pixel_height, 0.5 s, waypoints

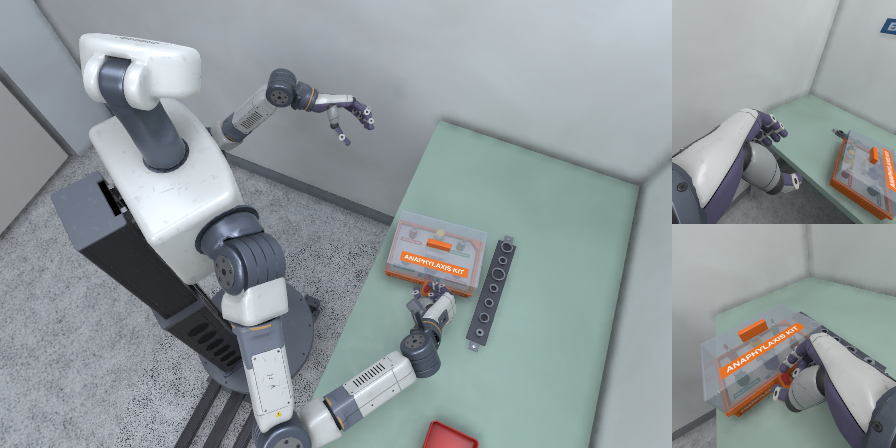R 195 1092 381, -27 65 71, 93 -1 36, 11, tips 15 29 124, 15 65 126, 6 43 73, -10 41 63, -22 39 57. L 35 950 753, 51 64 -58, -81 13 -57, 58, tips 15 -11 125, 21 -84 125, 4 -85 125, -13 -85 122, -27 -87 109. Base. Camera 1171, -2 89 46, 100 2 0

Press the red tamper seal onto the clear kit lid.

R421288079501501501499t500500500i500500500m500500501r500500503l500500502 L390174192500556490502t500502500i500499500m500501500r500500500l500500500 B500500500
